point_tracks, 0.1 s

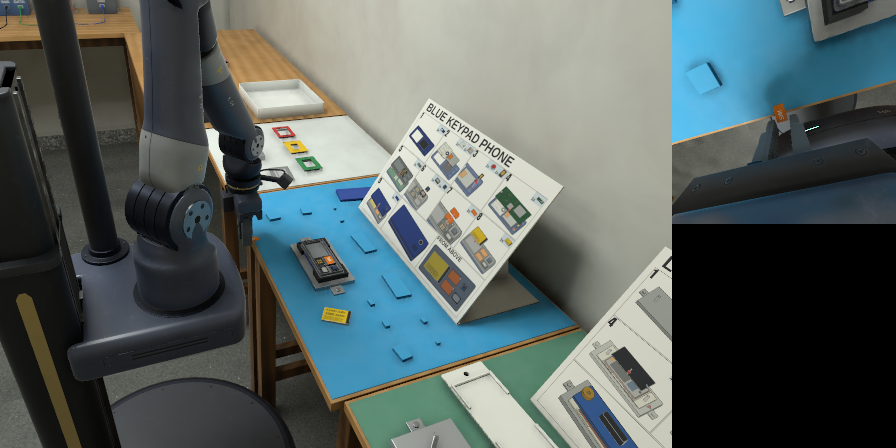R -194 27 1122, -6 83 55, 39 53 -76, 19. Base. Camera 1460, 7 -83 -55
0: (242.5, 186.7, 1.057)
1: (242.0, 230.6, 1.137)
2: (246.7, 240.6, 1.108)
base: (0.000, 0.000, 0.000)

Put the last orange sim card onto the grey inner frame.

0: (242.6, 186.8, 1.057)
1: (242.5, 231.4, 1.135)
2: (246.5, 239.9, 1.110)
